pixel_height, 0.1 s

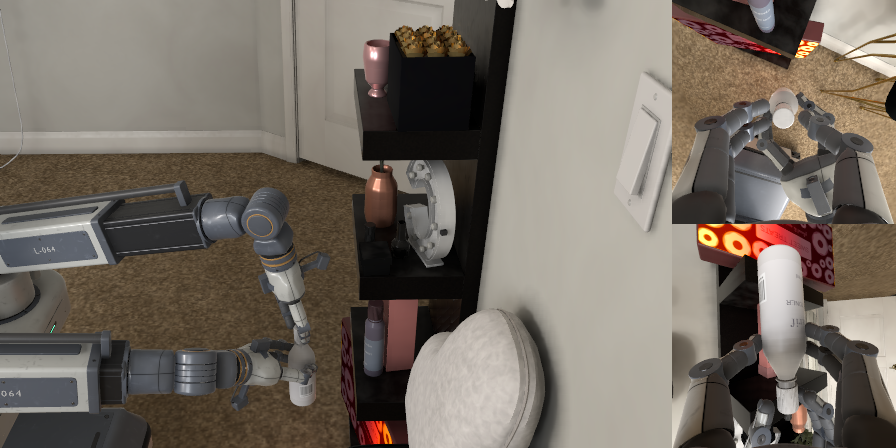R -67 849 960, 61 47 64, -72 0 69, 41, tips 0 -30 145, 12 28 147, -12 28 147. L -63 777 966, 19 98 5, 34 -1 -94, 31, tips 0 25 146, 12 -24 147, -12 -24 147. Camera 967, 0 50 86, 100 0 0

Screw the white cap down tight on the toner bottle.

R298360119500500500485t500527491i500480494m500478493 L300327190495473510501t500501500i500501500m500500500
